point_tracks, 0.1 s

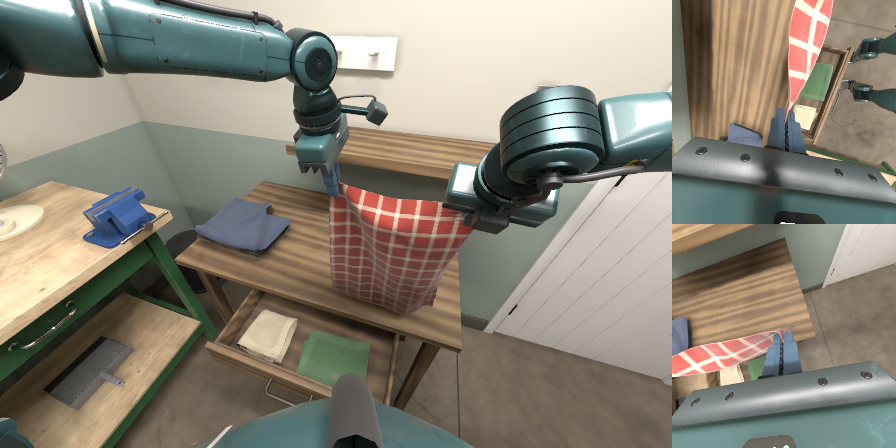R 219 -8 398, 23 30 93, 92 25 -30, 2. L -4 -68 466, 16 67 73, -32 73 -60, 2. Base. Head 3 40. Camera 1440, 0 -77 -64
0: (502.1, 185.1, 0.287)
1: (464.9, 216.3, 0.402)
2: (479.9, 219.7, 0.395)
10: (320.2, 125.9, 0.378)
11: (331.2, 190.7, 0.459)
12: (335.0, 183.1, 0.472)
base: (0.000, 0.000, 0.000)
head: (0.052, 0.699)

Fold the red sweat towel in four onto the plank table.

0: (500.6, 184.4, 0.293)
1: (465.0, 216.0, 0.407)
2: (478.4, 219.1, 0.401)
10: (321.7, 126.4, 0.384)
11: (332.3, 190.3, 0.465)
12: (335.7, 183.5, 0.477)
base: (0.002, -0.001, 0.000)
head: (0.052, 0.700)
